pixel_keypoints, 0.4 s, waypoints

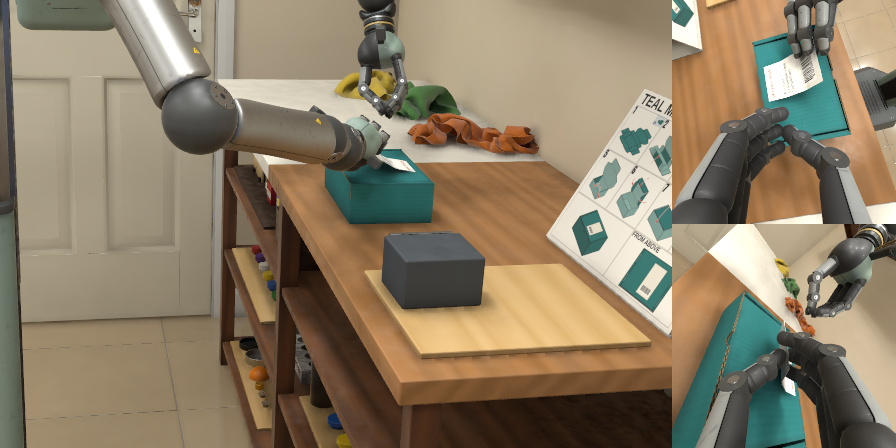R 53 -143 1968, 21 -9 97, 58 -79 -19, 0, tips 0 -6 145, 23 2 145, 0 9 147, -23 4 146. L 95 -225 2085, 7 97 -23, -99 9 10, 0, tips 0 6 145, 23 -4 146, 0 -8 147, -23 -4 146. Base. Camera 1489, 5 -95 -32

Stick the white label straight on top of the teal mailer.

R515382500524390500532373500t500504498i500500500m500494498r500498499 L543236500t500497498i500500500m500504499r500500500 B500500500
